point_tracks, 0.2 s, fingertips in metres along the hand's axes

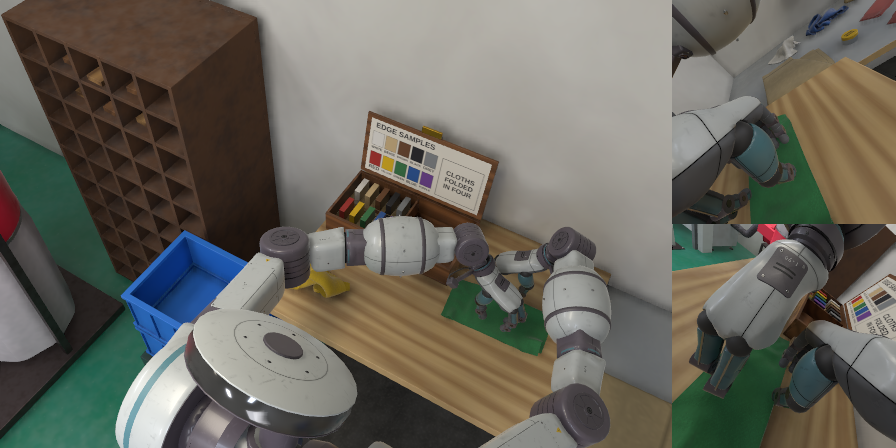R 457 175 1762, 2 65 76, -88 -35 32, 40, tips 21 28 153, 30 88 155, 6 88 154. L 412 247 1710, 0 63 77, -88 -37 30, 40, tips 21 -28 154, 30 -88 155, 6 -89 154. Base. Camera 1524, -1 -64 -77
0: (513.5, 261.4, 1.671)
1: (516.1, 292.7, 1.753)
2: (494.7, 284.2, 1.772)
3 thumb: (0.021, 0.028, 0.153)
4 index: (0.030, 0.088, 0.155)
5 middle: (0.006, 0.088, 0.154)
10: (502.7, 292.4, 1.617)
11: (482.5, 313.1, 1.719)
12: (504.4, 322.7, 1.701)
13 thumb: (0.021, -0.028, 0.154)
14 index: (0.030, -0.088, 0.155)
15 middle: (0.006, -0.089, 0.154)
base: (0.000, 0.000, 0.000)

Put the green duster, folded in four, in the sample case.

0: (513.5, 264.6, 1.675)
1: (516.1, 295.6, 1.757)
2: (494.7, 287.1, 1.777)
10: (502.6, 294.4, 1.624)
11: (482.4, 314.9, 1.726)
12: (504.4, 324.5, 1.708)
